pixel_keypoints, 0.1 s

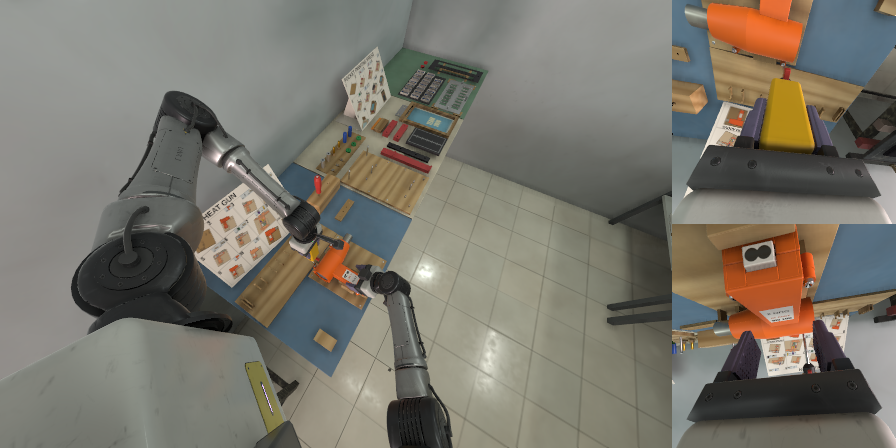R 73 195 816, -60 4 80, -51 75 -43, 66. L -86 75 721, 1 49 87, -50 76 -42, 42. Base. Head 59 61. Camera 1767, 0 -49 -87

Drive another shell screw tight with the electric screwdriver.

R542589526523566522512594524 L468507500468543503477524497 B500500500
